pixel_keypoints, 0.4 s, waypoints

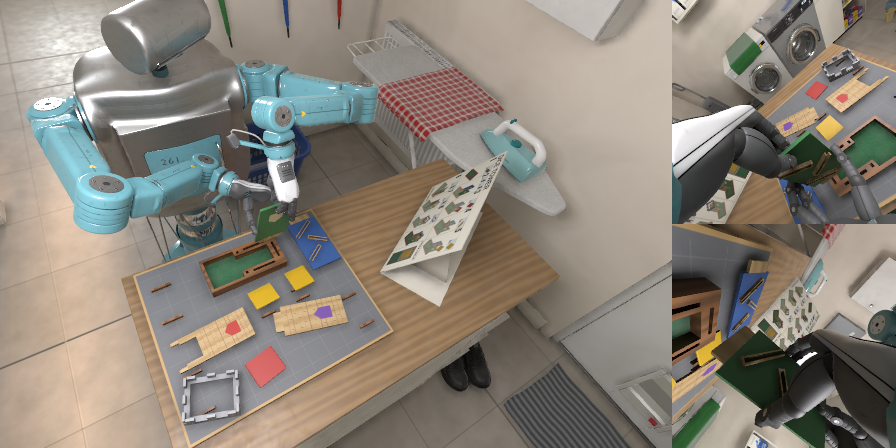R -160 -3 962, 49 83 -28, 83 -34 44, 87, tips 15 -4 124, 21 98 125, 4 98 125. L -136 -41 889, -25 46 85, -49 -82 30, 0, tips 15 -38 124, 19 -53 125, 3 -54 125. Base. Camera 1814, 12 -60 -79

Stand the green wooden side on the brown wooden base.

R417441500415509498456485502t501498500i500502500m500501500 L449430500441470499443476501t504474488i500520491m502510496 B500500500
